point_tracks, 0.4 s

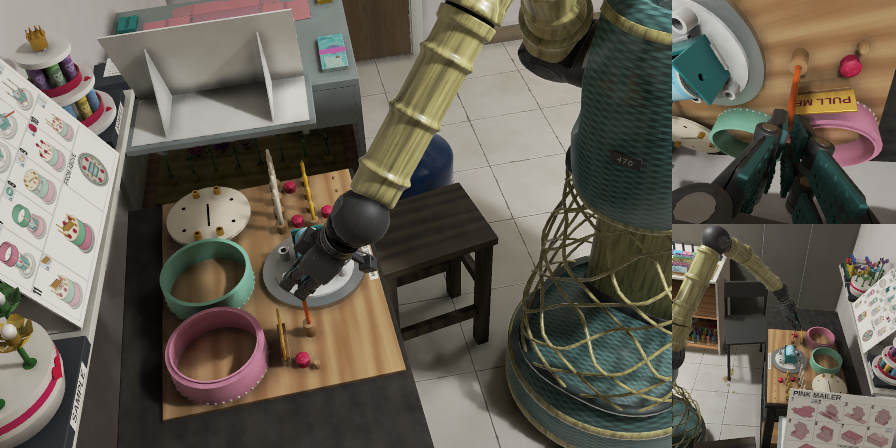R -66 103 1293, -44 49 75, -35 68 -65, 6. Camera 1104, -11 -71 -69
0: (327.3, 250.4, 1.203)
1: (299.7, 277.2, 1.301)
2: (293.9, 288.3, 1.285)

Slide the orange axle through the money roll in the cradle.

0: (325.0, 235.7, 1.176)
1: (297.0, 264.8, 1.273)
2: (292.8, 273.7, 1.261)
